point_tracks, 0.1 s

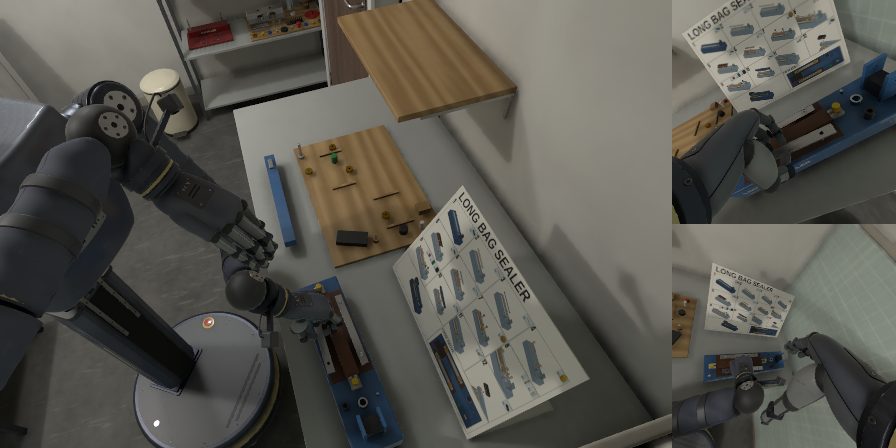R -152 23 614, 8 59 80, 95 20 -24, 96, tips 15 -12 123, 21 106 124, 4 106 125, -13 107 122, -28 104 102. L -32 239 871, 14 73 67, -94 31 -14, 5, tips 18 -33 107, 19 -59 108, 7 -45 63, -10 -43 56, -22 -42 51. Camera 931, -8 -59 -80
0: (207.6, 184.8, 0.518)
1: (200.3, 230.3, 0.628)
2: (269.0, 246.0, 0.600)
3: (0.015, -0.012, 0.123)
4: (0.021, 0.106, 0.124)
5: (0.004, 0.106, 0.125)
6: (-0.013, 0.107, 0.122)
7: (-0.028, 0.104, 0.102)
10: (309.7, 300.9, 0.790)
11: (314.7, 336.7, 0.869)
12: (325.6, 332.7, 0.872)
13: (0.018, -0.033, 0.107)
14: (0.019, -0.059, 0.108)
15: (0.007, -0.045, 0.063)
16: (-0.010, -0.043, 0.056)
17: (-0.022, -0.042, 0.051)

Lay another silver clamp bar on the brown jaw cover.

0: (207.6, 184.6, 0.518)
1: (200.3, 230.2, 0.628)
2: (269.0, 245.9, 0.600)
10: (309.8, 301.5, 0.792)
11: (315.8, 336.8, 0.871)
12: (324.9, 333.4, 0.874)
13: (0.018, -0.038, 0.103)
14: (0.020, -0.051, 0.104)
17: (-0.021, -0.042, 0.051)
